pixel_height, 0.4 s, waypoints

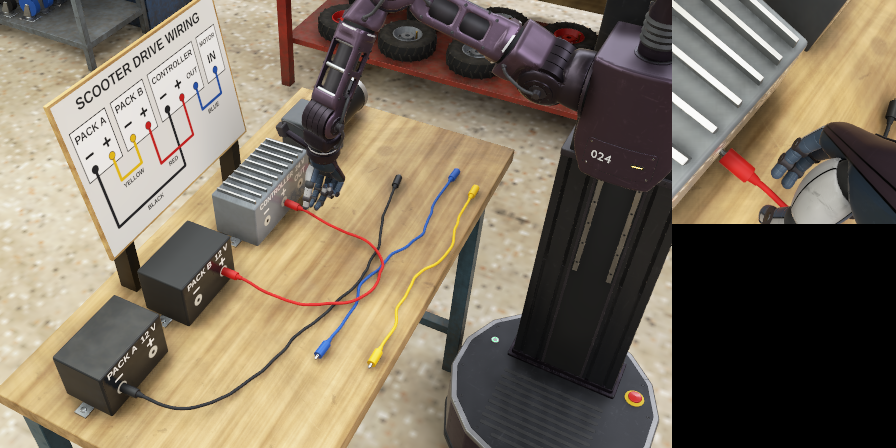R -55 1015 1149, -32 82 -48, 40 57 72, 23, tips 13 22 104, 20 57 105, 5 57 105, -8 34 55, -18 33 50. Base. Camera 1072, 0 68 73, 100 0 0

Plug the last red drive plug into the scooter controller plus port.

R295202044500500500501t500500500i501500500m500501500r500500500l500499500 B500500500
